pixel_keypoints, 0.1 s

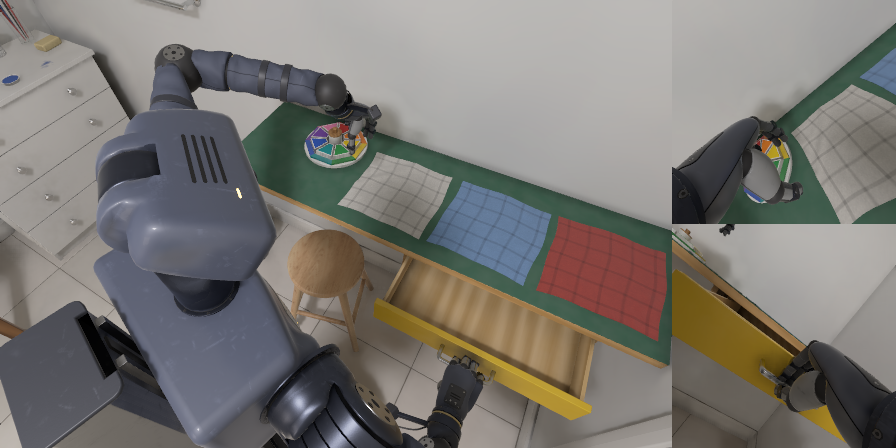R 274 325 849, 37 1 93, 35 -93 -13, 0, tips 14 39 124, 18 52 124, 3 51 125, -13 55 121, -29 53 110. L 65 -219 983, 3 63 78, -56 65 -50, 65, tips 15 -7 124, 23 -87 125, 7 -87 126, -10 -40 66, -22 -39 59. Base. Camera 1643, -5 -60 -80

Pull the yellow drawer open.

R613746493615719494619708494t502532484i501486493m501495497r500498499l500495498 L524316499514390497532362501t500500500i500500500m500500500r500500500l500500500 B500500500
